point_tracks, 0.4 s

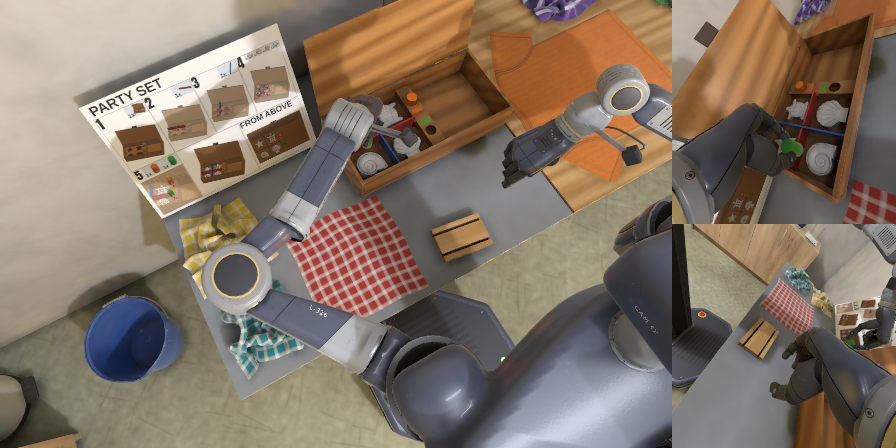R 380 -95 870, 2 33 95, -90 42 -13, 27, tips 15 18 124, 15 76 125, 7 44 74, -10 40 66, -21 39 59. L 68 -195 911, 1 31 95, -29 91 -30, 11, tips 16 -28 124, 15 -63 125, 7 -45 62, -10 -43 56, -22 -42 51. Base. Camera 946, -1 -32 -95
0: (544.6, 148.7, 0.756)
1: (527.7, 172.7, 0.873)
2: (508.7, 181.8, 0.867)
3: (0.015, 0.018, 0.124)
4: (0.015, 0.076, 0.125)
5: (0.007, 0.044, 0.074)
6: (-0.010, 0.040, 0.066)
7: (-0.021, 0.039, 0.059)
10: (370.3, 100.5, 0.797)
11: (364.6, 139.2, 0.907)
12: (368.4, 127.2, 0.916)
13: (0.016, -0.028, 0.124)
14: (0.015, -0.063, 0.125)
15: (0.007, -0.045, 0.062)
16: (-0.010, -0.043, 0.056)
17: (-0.022, -0.042, 0.051)
base: (0.000, 0.000, 0.000)

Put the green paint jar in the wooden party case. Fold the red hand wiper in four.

0: (544.6, 148.7, 0.756)
1: (527.8, 172.7, 0.873)
2: (508.7, 181.8, 0.867)
4: (0.015, 0.075, 0.125)
5: (0.007, 0.044, 0.075)
10: (406.3, 87.2, 0.803)
11: (396.8, 124.9, 0.914)
12: (399.5, 117.4, 0.920)
13: (0.016, -0.040, 0.121)
14: (0.017, -0.050, 0.121)
16: (-0.010, -0.043, 0.055)
17: (-0.021, -0.041, 0.051)
